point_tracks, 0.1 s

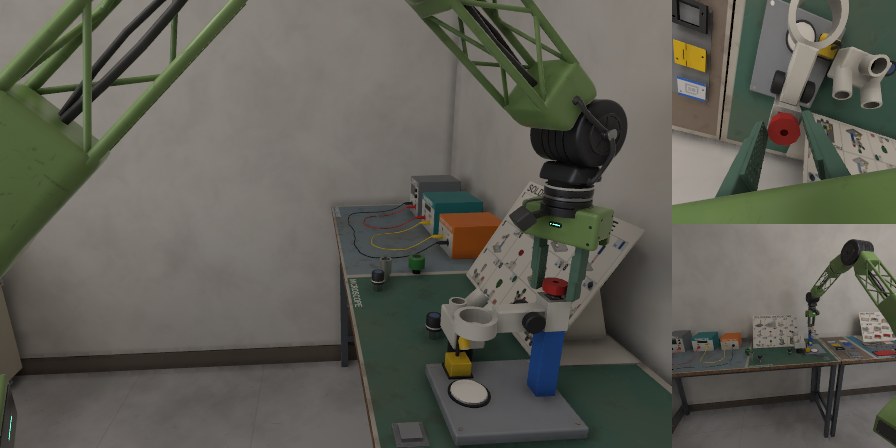R 334 104 669, 2 96 29, -59 -23 78, 45. Base. Camera 498, -2 -96 -29
0: (563.8, 215.8, 0.634)
1: (574.6, 298.7, 0.644)
2: (533.5, 284.0, 0.694)
base: (0.000, 0.000, 0.000)

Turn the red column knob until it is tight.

0: (563.9, 215.9, 0.634)
1: (576.9, 296.5, 0.651)
2: (531.0, 286.0, 0.688)
